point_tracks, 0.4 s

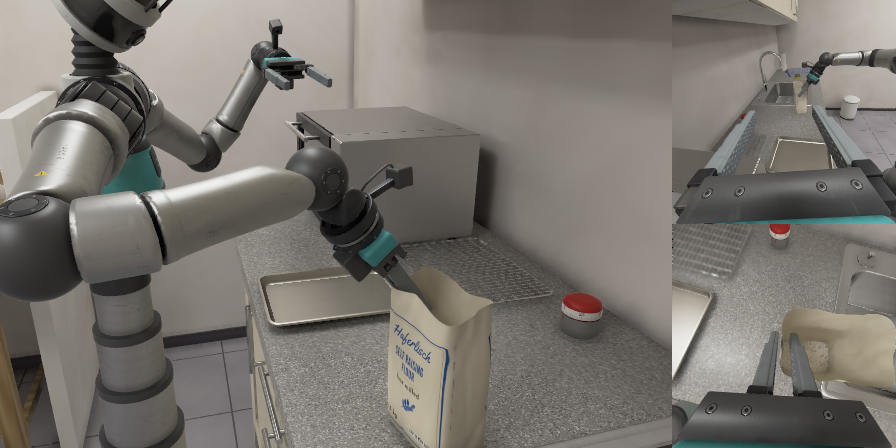R 103 100 708, 55 65 53, 44 31 -84, 15. L -58 -280 1093, 45 46 -76, -89 17 -42, 80. Camera 496, 0 -94 -35
0: (367.4, 241.6, 0.644)
1: (408.0, 294.8, 0.723)
2: (423.5, 306.7, 0.693)
10: (282.7, 67.3, 1.185)
11: (282.1, 83.7, 1.072)
12: (328.1, 80.6, 1.114)

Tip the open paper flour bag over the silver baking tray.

0: (367.3, 241.7, 0.644)
1: (408.9, 295.7, 0.721)
2: (422.2, 305.9, 0.695)
